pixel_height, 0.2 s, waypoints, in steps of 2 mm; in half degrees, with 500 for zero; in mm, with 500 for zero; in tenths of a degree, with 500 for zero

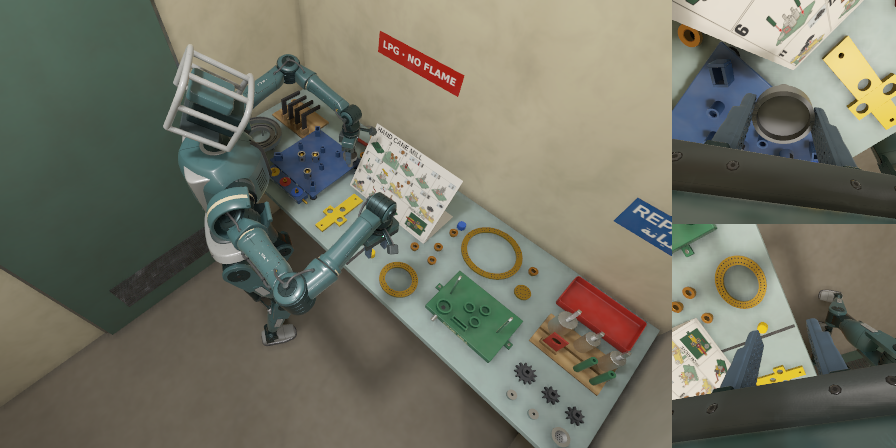R 101 980 567, 0 100 0, -83 0 -56, 46. L 39 1142 1105, 0 100 0, -27 0 -96, 57. Base. Camera 2153, -1 83 56, 100 2 0

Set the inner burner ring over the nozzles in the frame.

R375248587500500500500 L349155506500500500495 B487479543
